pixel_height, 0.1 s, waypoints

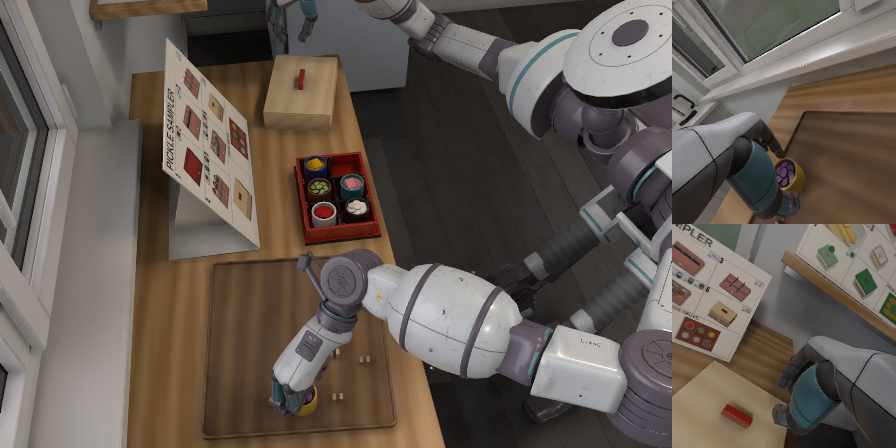R -111 933 1421, -7 100 0, -100 -7 7, 27, tips 22 34 153, 30 82 155, 6 82 154. L -63 1046 518, 0 100 0, 60 0 80, 40, tips 22 -16 153, 22 -100 155, 9 -54 93. Base. Camera 1102, 0 76 65, 100 0 0

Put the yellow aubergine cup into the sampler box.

R292033169500498500501t500500500i500500500m500501500 L301391054501500500489t500491500i500508500m500500500 B500500500
